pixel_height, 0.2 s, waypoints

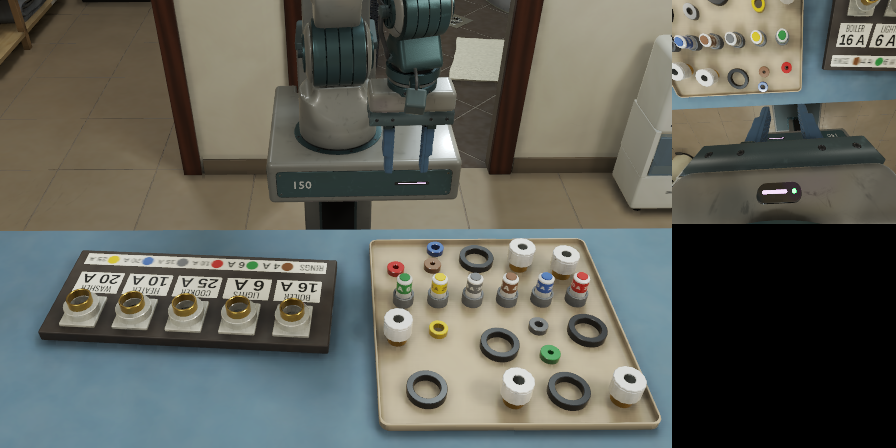R 93 532 778, -1 100 -1, -100 -1 -3, 39. Base. Camera 710, -1 64 77, 100 1 0

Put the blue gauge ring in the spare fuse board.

R429181139500499499500 B500500500
